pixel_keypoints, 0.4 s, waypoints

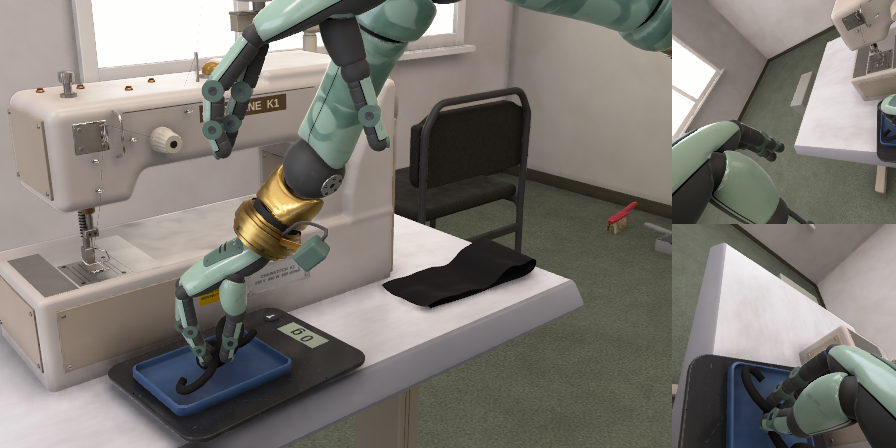R -115 120 734, 1 94 34, -100 1 0, 5, tips 12 30 106, 18 48 106, 2 47 107. L -22 -56 497, 0 94 34, 100 -1 3, 81, tips 13 10 103, 18 -89 104, 3 -89 105. Camera 420, 0 -94 -34

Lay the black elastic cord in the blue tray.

R371529508389704506369705506t501516495i499492497m501494497 L460107500542367500387370500
